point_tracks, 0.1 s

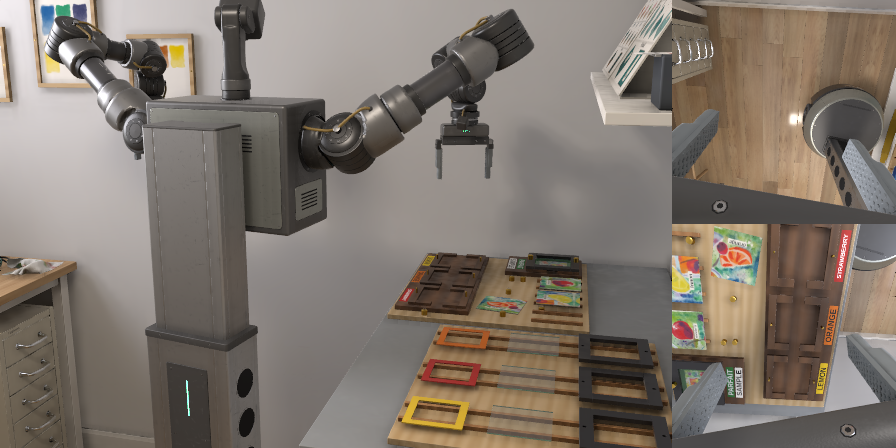R 311 -123 1930, 1 97 23, -100 1 0, 106. L -524 -194 2278, 1 97 23, 89 9 -44, 110. Base. Camera 650, -1 -97 -23
0: (463.7, 123.3, 1.902)
1: (488.3, 172.3, 1.930)
2: (436.6, 173.0, 1.930)
10: (150.2, 113.7, 2.250)
11: (171.1, 156.9, 2.249)
12: (135.5, 154.3, 2.307)
base: (0.000, 0.000, 0.000)

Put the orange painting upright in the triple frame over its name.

0: (467.9, 131.4, 1.894)
1: (489.8, 179.1, 1.941)
2: (443.0, 182.6, 1.903)
10: (150.1, 113.8, 2.250)
11: (171.0, 157.0, 2.249)
12: (135.4, 154.4, 2.307)
base: (0.000, 0.000, -0.001)
